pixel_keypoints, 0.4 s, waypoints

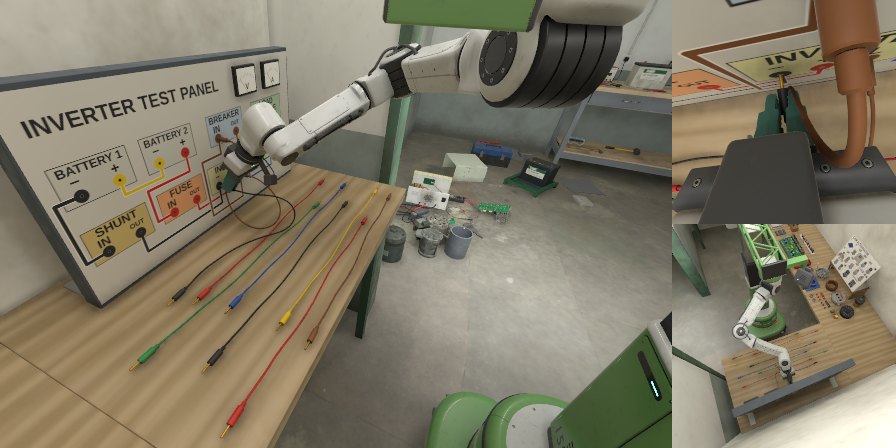R -286 -105 817, -57 52 64, 40 -51 76, 10. Base. Camera 518, 5 -82 -57

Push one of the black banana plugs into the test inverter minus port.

R405395507386440511391436501 B500500500
